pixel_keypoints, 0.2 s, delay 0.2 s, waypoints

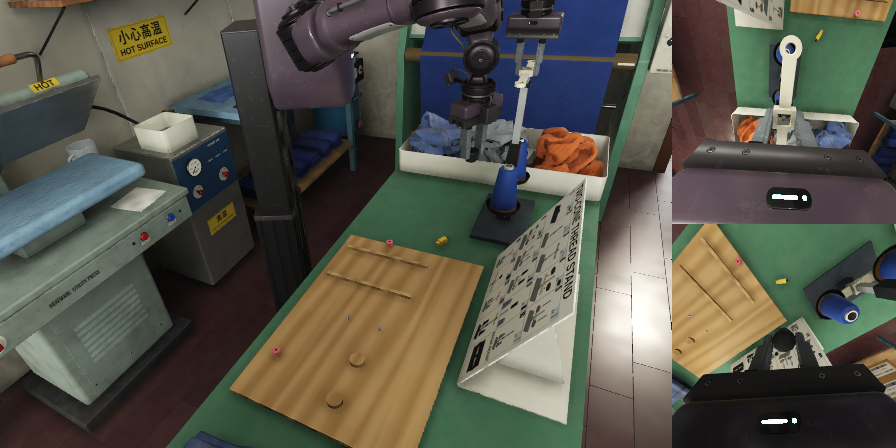R 309 -167 973, 9 82 57, 85 -37 39, 32. L 452 -365 1016, 9 82 57, -88 -21 44, 29. Base. Camera 756, -9 -82 -57

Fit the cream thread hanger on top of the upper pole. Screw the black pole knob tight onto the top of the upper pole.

R639312499631391505637388493 L696197508684278502693278514 B500500500
